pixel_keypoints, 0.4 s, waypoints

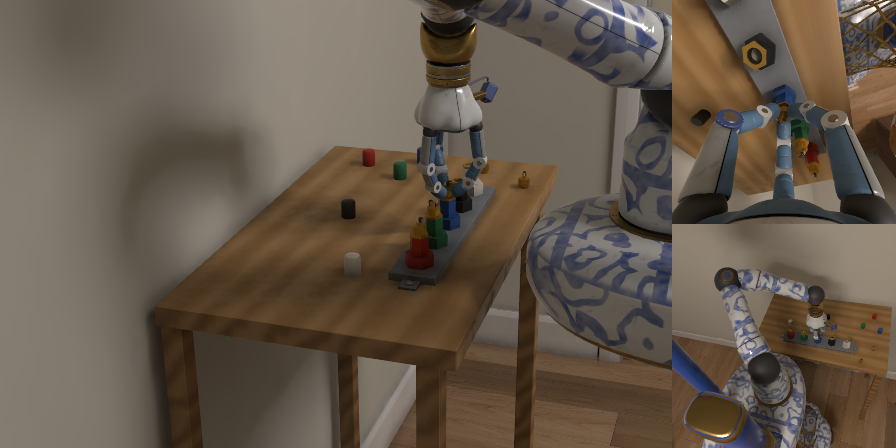R 155 -53 1557, 3 92 39, 27 37 -89, 11, tips 0 -14 146, 11 6 146, -11 6 146. Base. Camera 625, -3 -92 -38

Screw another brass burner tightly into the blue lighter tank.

R610319500604436501614448499t500499500i501501500m499500500 B500500500
